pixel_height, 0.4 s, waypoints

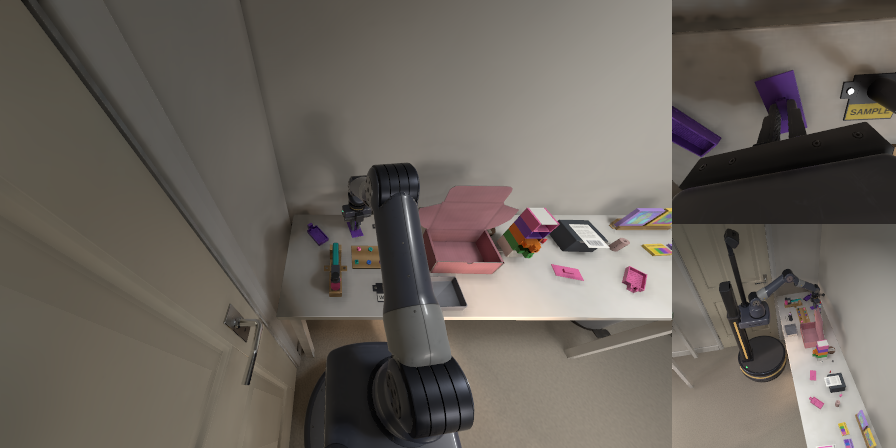R 83 731 626, 0 100 0, 97 0 23, 13. Base. Head 0 49. Camera 752, 0 75 66, 100 0 0

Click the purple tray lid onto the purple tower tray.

R347218063500490500487 B500500500 E501500
